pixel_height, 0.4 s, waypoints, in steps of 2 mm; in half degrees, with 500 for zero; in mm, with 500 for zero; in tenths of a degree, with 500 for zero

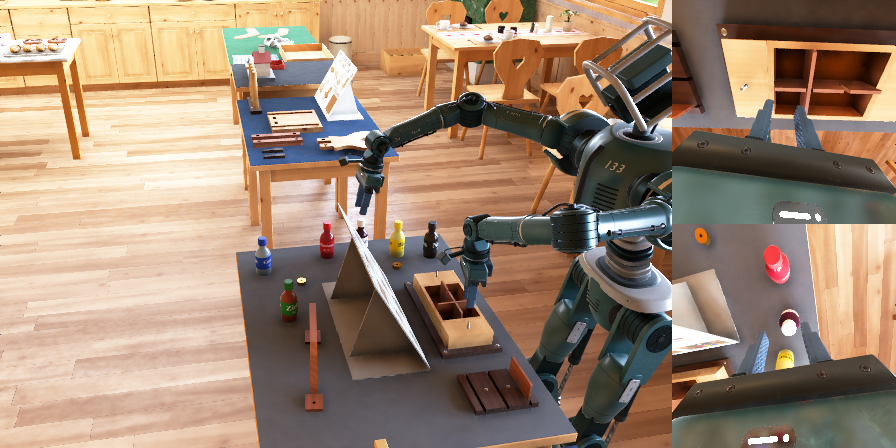R 86 890 1765, -20 98 -5, -21 1 98, 46. L 352 955 1376, -1 100 0, 0 0 100, 30. Base. Camera 1904, 1 47 88, 100 -1 0

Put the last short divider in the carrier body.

R360206508500499500500 L492318481500566499500
